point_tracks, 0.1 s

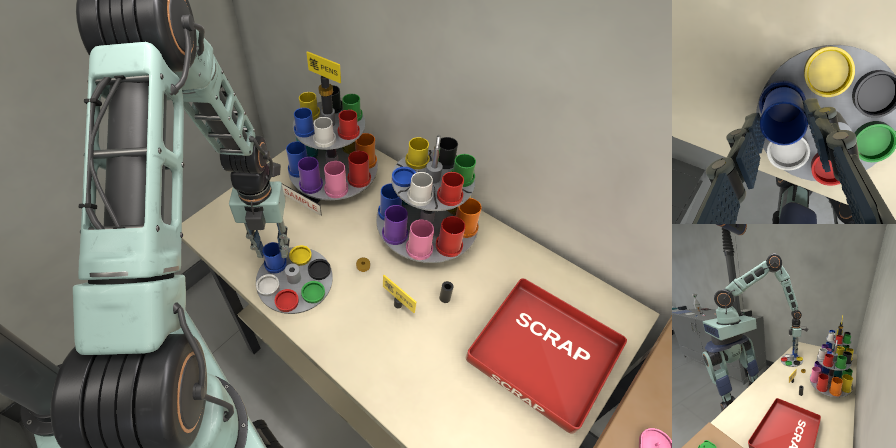R -142 53 1040, 6 63 78, 100 0 -8, 41. Base. Camera 905, -6 -62 -78
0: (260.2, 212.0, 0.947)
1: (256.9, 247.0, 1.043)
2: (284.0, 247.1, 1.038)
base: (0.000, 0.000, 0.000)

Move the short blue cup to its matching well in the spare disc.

0: (260.8, 214.4, 0.953)
1: (254.7, 248.9, 1.049)
2: (287.2, 249.0, 1.043)
